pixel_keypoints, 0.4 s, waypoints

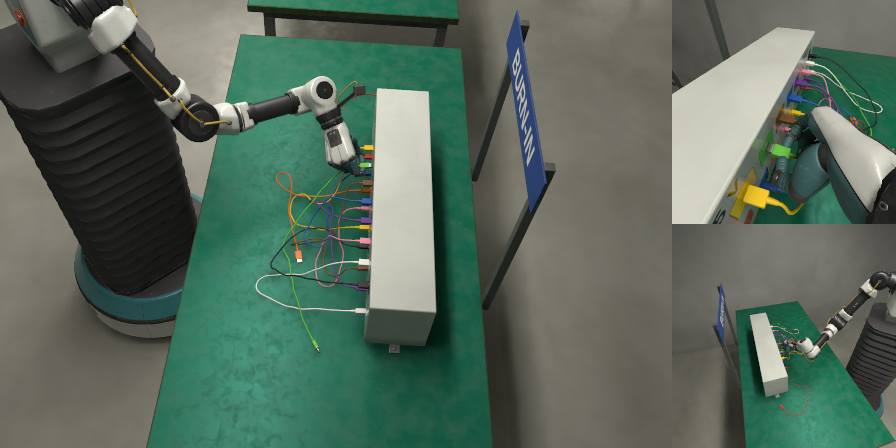R 72 -140 1615, 54 52 66, -5 80 -60, 4, tips 17 33 107, 18 58 109, 6 45 63, -10 43 56, -22 42 51. Base. Camera 1344, 3 -57 -82

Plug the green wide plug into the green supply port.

R501373499526413498527419501t500506496i502488493m500500500r499500500l500500500 B500500500
